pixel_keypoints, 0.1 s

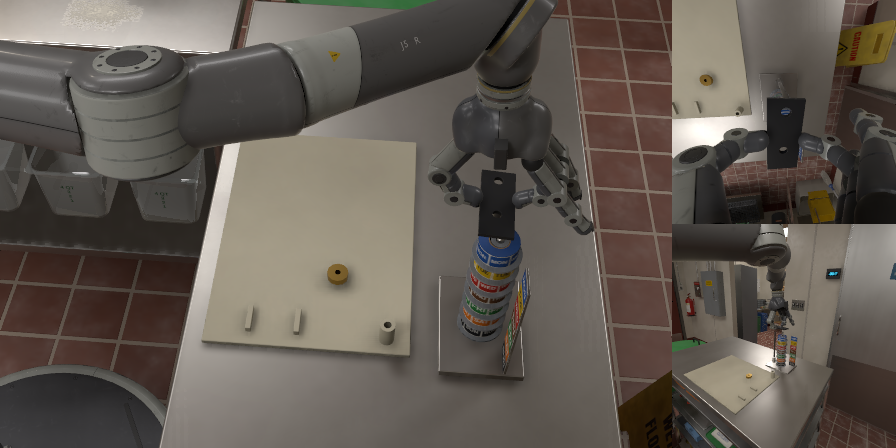R 203 -27 1147, 9 67 74, 99 4 -16, 35, tips 0 -30 158, 30 94 177, 0 28 160, -30 105 172. Base. Camera 1137, 1 -62 -78

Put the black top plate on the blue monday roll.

R668369506649474504681473506t500505498i500501499m500491496r500503498 B500500500
